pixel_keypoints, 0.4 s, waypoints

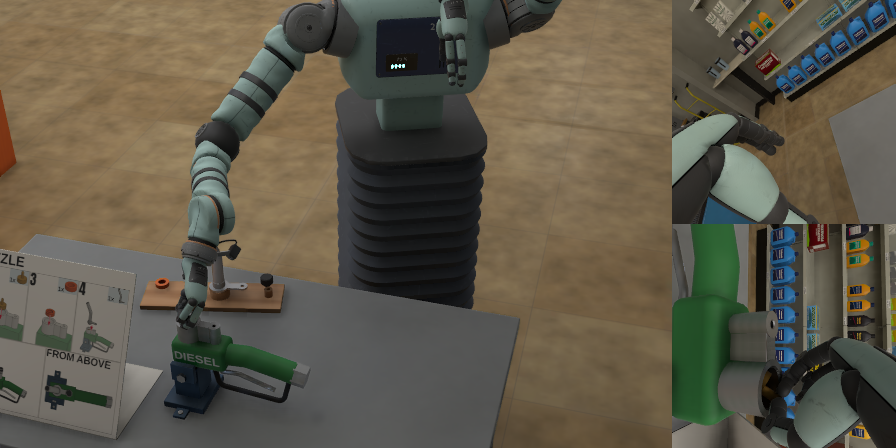R -283 177 1724, -52 79 33, 25 51 -82, 0, tips 15 32 90, 17 47 91, 5 37 59. L 194 -268 1651, 1 84 55, -11 -54 83, 81, tips 13 10 103, 18 -89 104, 3 -90 105. Base. Camera 1262, -1 -84 -55

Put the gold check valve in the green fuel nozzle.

R366566496340638500341651498t501511494i500490494m500500497 L615166500605249500618284500 B500500500
